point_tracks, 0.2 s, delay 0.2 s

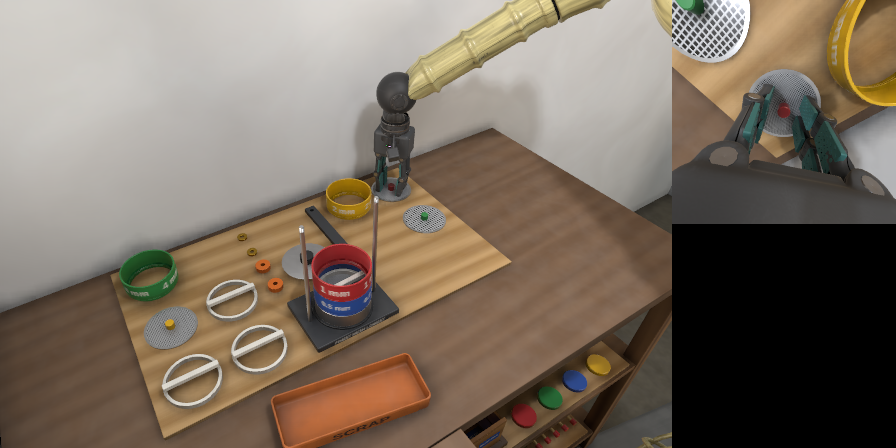R 133 -99 1204, 2 76 65, -91 -25 32, 36. Base. Camera 748, -3 -76 -65
0: (393.2, 138.1, 1.126)
1: (401.7, 184.2, 1.195)
2: (379.4, 178.9, 1.213)
base: (0.000, 0.000, 0.000)

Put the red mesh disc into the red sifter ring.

0: (393.1, 138.4, 1.124)
1: (395.0, 182.6, 1.200)
2: (386.3, 180.6, 1.207)
